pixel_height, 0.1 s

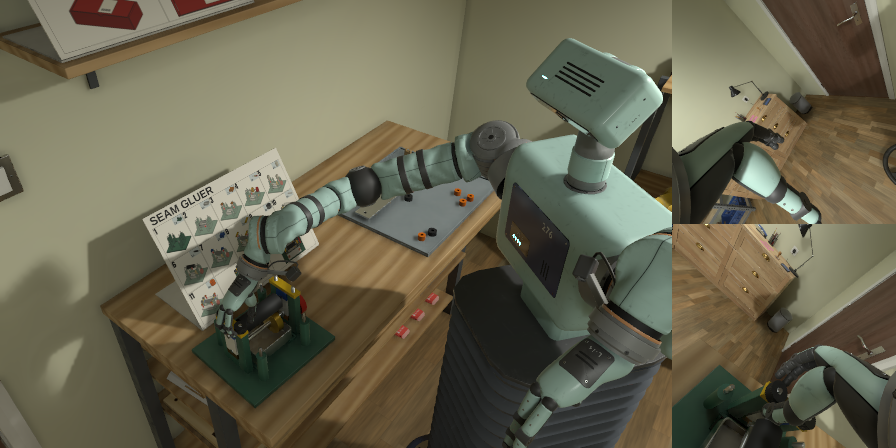R -196 835 747, 0 100 0, -73 1 -68, 32, tips 12 17 105, 20 62 105, 5 62 105. L 222 517 327, 0 100 0, 84 0 55, 81, tips 13 10 103, 18 -89 104, 3 -90 105. Base. Camera 992, 0 61 79, 100 0 0

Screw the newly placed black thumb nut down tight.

R239323159499452500499t500500500i499501500m500499500 L544420476500500500500 B500500500
